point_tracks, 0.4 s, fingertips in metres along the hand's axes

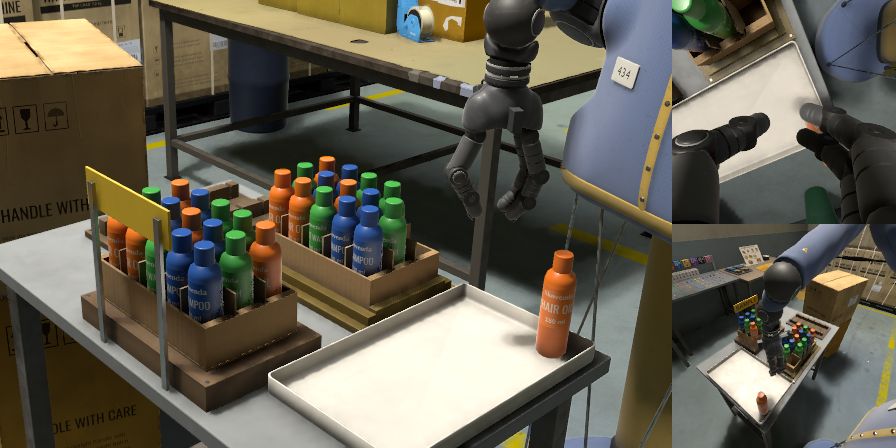R 224 -29 1307, -4 91 41, 97 -6 22, 30, tips 0 -27 176, 15 26 178, -15 25 178. Base. Camera 706, 3 -91 -40
0: (500.9, 122.1, 1.258)
1: (475.3, 203.5, 1.301)
2: (508.0, 201.6, 1.312)
3 thumb: (0.000, -0.027, 0.176)
4 index: (0.015, 0.026, 0.178)
5 middle: (-0.015, 0.025, 0.178)
base: (0.000, 0.000, 0.000)

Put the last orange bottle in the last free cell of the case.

0: (561.7, 137.1, 1.217)
1: (535.2, 222.1, 1.257)
2: (565.9, 217.7, 1.274)
4 index: (0.015, 0.025, 0.178)
5 middle: (-0.015, 0.026, 0.177)
